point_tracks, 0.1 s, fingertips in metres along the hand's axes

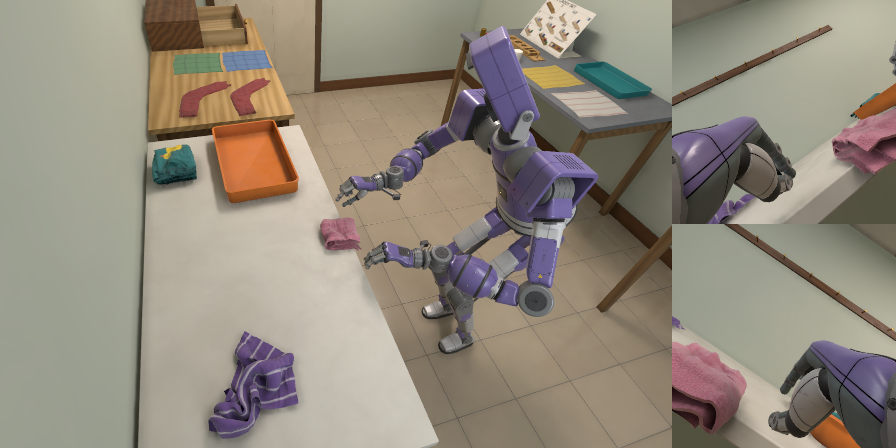R 23 -84 1470, -75 62 23, -56 -40 -73, 15, tips 15 26 125, 15 68 126, 6 43 74, -10 40 66. L 105 118 1287, -82 41 41, 58 57 58, 0, tips 14 -43 123, 22 -51 126, 4 -50 125, -13 -51 122. Base. Camera 1034, 5 -70 -71
0: (366.3, 178.9, 1.443)
1: (343.8, 202.2, 1.483)
2: (338.6, 198.0, 1.458)
3 thumb: (0.015, 0.026, 0.125)
4 index: (0.015, 0.068, 0.126)
5 middle: (0.006, 0.043, 0.074)
6 ring: (-0.010, 0.040, 0.066)
10: (400.7, 245.4, 1.238)
11: (369.4, 261.3, 1.293)
12: (366.1, 258.1, 1.281)
13 thumb: (0.014, -0.043, 0.123)
14 index: (0.022, -0.051, 0.126)
15 middle: (0.004, -0.050, 0.125)
16 ring: (-0.013, -0.051, 0.122)
base: (0.000, 0.000, 0.000)

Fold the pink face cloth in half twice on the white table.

0: (371.6, 182.3, 1.459)
1: (347.6, 204.3, 1.491)
2: (343.2, 199.7, 1.465)
3 thumb: (0.015, 0.025, 0.124)
10: (400.7, 245.4, 1.238)
11: (369.4, 261.4, 1.293)
12: (366.1, 258.1, 1.281)
13 thumb: (0.014, -0.044, 0.123)
14 index: (0.022, -0.049, 0.125)
15 middle: (0.004, -0.049, 0.125)
